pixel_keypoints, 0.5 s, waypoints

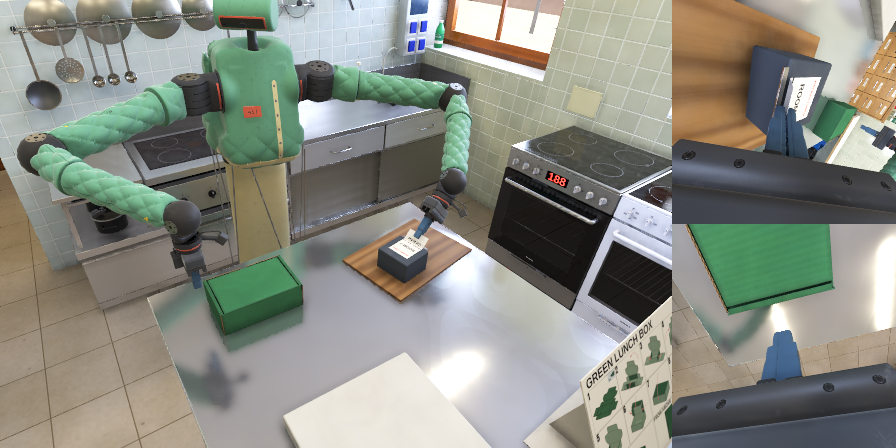R -371 158 1157, -1 82 57, 49 50 -71, 0. L 269 36 1415, -54 84 -1, -50 -33 -80, 0. Base. Camera 938, 1 -82 -57

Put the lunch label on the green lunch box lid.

R353533500360583500362590500 L602465496581510498582511493 B500500500
